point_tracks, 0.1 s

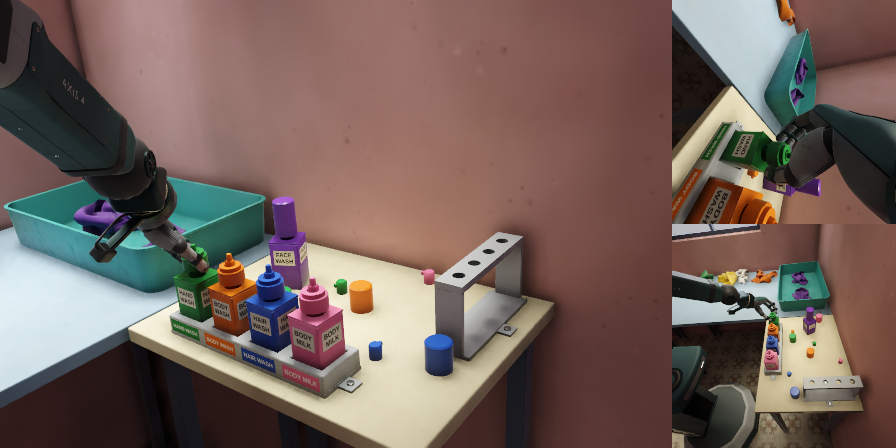R -207 49 904, 52 64 57, -55 -26 80, 39, tips 15 19 124, 24 74 126, 7 74 125. Base. Camera 1269, -7 -93 -35
0: (133.1, 202.2, 0.836)
1: (199.1, 263.5, 0.880)
2: (184.1, 250.9, 0.927)
3: (0.015, 0.019, 0.124)
4: (0.024, 0.074, 0.126)
5: (0.007, 0.074, 0.125)
base: (0.000, 0.000, 0.000)

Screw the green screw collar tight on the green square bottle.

0: (133.2, 202.9, 0.836)
1: (199.3, 264.0, 0.880)
2: (184.2, 251.3, 0.928)
3: (0.016, 0.019, 0.124)
